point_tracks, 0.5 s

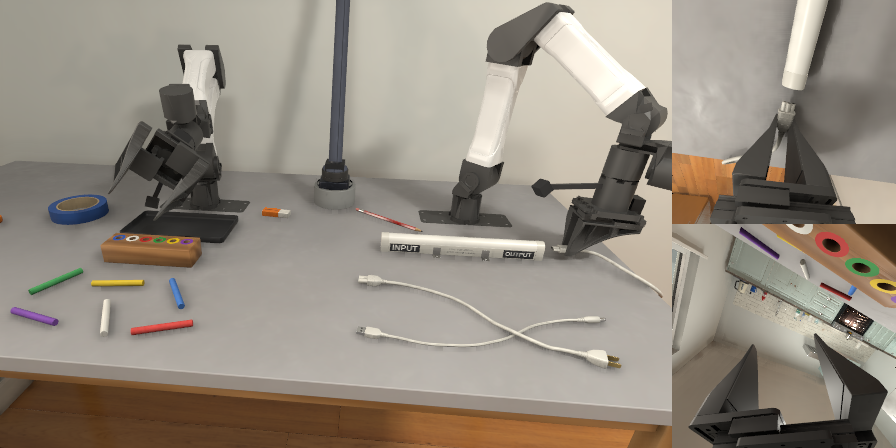R -325 -36 689, -6 59 -81, 77 54 34, 75. L 431 45 788, -9 91 41, 9 -40 91, 16. Camera 388, 2 -91 -42
0: (163.3, 165.3, 0.786)
1: (107.1, 183.9, 0.673)
2: (161.6, 216.4, 0.705)
10: (588.3, 186.1, 0.740)
11: (562.9, 242.8, 0.805)
12: (570.8, 251.6, 0.772)

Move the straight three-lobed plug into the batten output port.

0: (163.3, 165.3, 0.786)
1: (107.0, 183.9, 0.673)
2: (161.6, 216.4, 0.705)
10: (577.3, 187.5, 0.738)
11: (554.1, 244.8, 0.800)
12: (559.4, 251.4, 0.777)
